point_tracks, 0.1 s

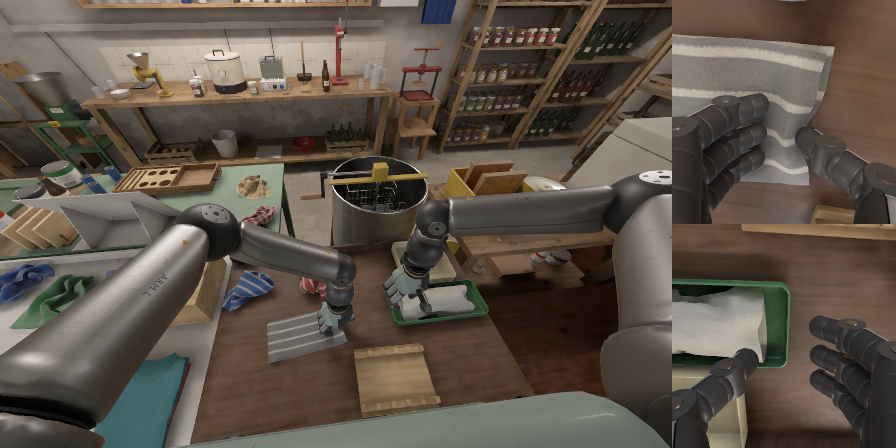R 198 215 660, 1 69 72, -98 17 -15, 38, tips 0 -28 145, 23 27 147, 0 27 147, -23 27 147. L -1 330 736, -4 70 72, 98 -12 17, 20, tips 0 17 142, 23 -20 145, 0 -20 145, -23 -21 145. Base. Camera 777, 0 -69 -73
0: (411.6, 274.2, 0.574)
1: (411.1, 293.7, 0.665)
2: (392.9, 297.9, 0.656)
3: (0.000, -0.028, 0.145)
4: (0.023, 0.027, 0.147)
5: (0.000, 0.027, 0.147)
6: (-0.023, 0.027, 0.147)
10: (336.4, 307.9, 0.649)
11: (340.7, 322.1, 0.739)
12: (328.8, 324.6, 0.732)
13: (0.000, 0.017, 0.142)
14: (0.023, -0.020, 0.145)
15: (0.000, -0.020, 0.145)
16: (-0.023, -0.021, 0.145)
base: (0.000, 0.000, 0.000)

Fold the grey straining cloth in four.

0: (411.7, 274.3, 0.574)
1: (411.1, 293.8, 0.665)
2: (393.0, 298.0, 0.656)
5: (0.000, 0.026, 0.147)
6: (-0.023, 0.026, 0.147)
10: (335.5, 308.6, 0.651)
11: (339.1, 323.0, 0.740)
12: (329.0, 325.1, 0.734)
13: (0.000, 0.013, 0.141)
14: (0.023, -0.017, 0.145)
15: (0.000, -0.017, 0.145)
16: (-0.023, -0.018, 0.145)
